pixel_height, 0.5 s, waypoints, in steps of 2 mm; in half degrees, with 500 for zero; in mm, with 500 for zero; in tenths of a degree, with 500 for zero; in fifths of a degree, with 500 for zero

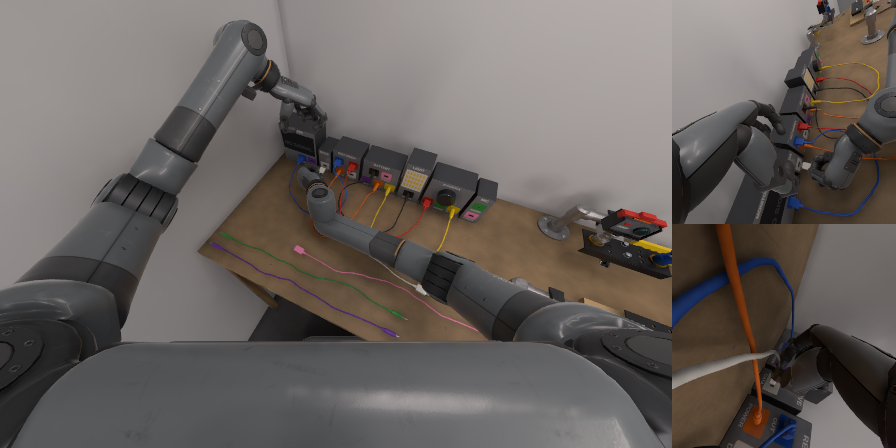R -58 565 559, 40 37 84, -91 2 42, 0, tips 25 43 122, 25 60 121, 6 35 77, -12 33 68. L -84 381 537, 4 100 -1, -97 4 -25, 25, tips 17 -18 108, 26 -74 109, 6 -44 75, -13 -40 66. Base. Head 0 58. Camera 1427, 0 85 53, 100 0 0

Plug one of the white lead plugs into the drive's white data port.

R319171431501498499500t502520490i499486494m500500500r500500499 L304129523500500500501t500500499i500500500m500500500r500500500 B500500500
